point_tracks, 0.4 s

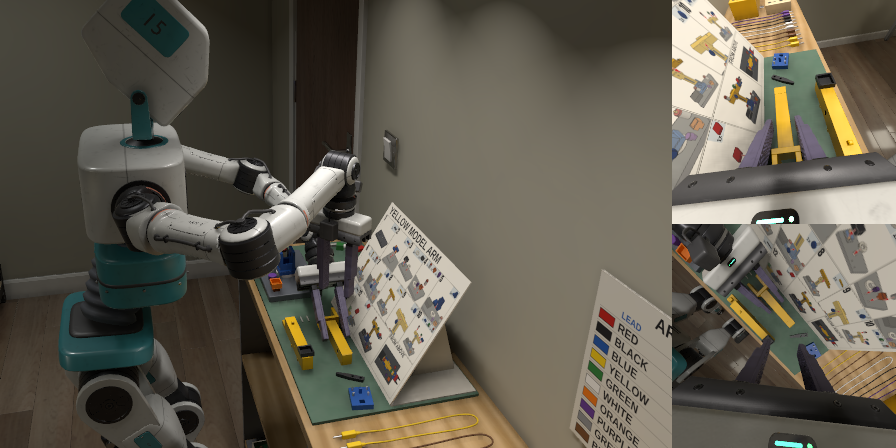R 1 129 1443, -3 91 41, 84 24 -49, 50. L -1 252 1591, 20 91 -36, -96 10 -28, 40. Base. Camera 1706, 3 -91 -40
0: (337.0, 232.6, 1.394)
1: (321.2, 280.3, 1.460)
2: (349.6, 289.9, 1.425)
10: (324.5, 283.5, 1.635)
11: (321.9, 334.7, 1.583)
12: (347.0, 331.1, 1.599)
base: (0.000, 0.000, 0.000)

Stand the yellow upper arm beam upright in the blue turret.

10: (324.4, 284.9, 1.636)
11: (327.0, 335.4, 1.588)
12: (341.8, 333.2, 1.598)
